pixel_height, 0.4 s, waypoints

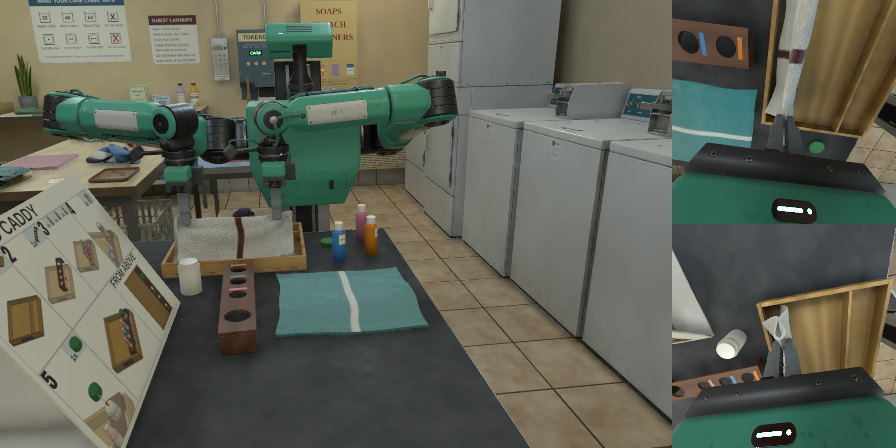R -332 321 1066, -1 100 1, -11 -1 99, 4. L -137 320 1087, 0 100 0, -10 0 100, 4. Base. Camera 443, -1 30 95, 100 2 0

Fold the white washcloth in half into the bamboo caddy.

R189228082500500500496 L275223083501499501496 B500500500
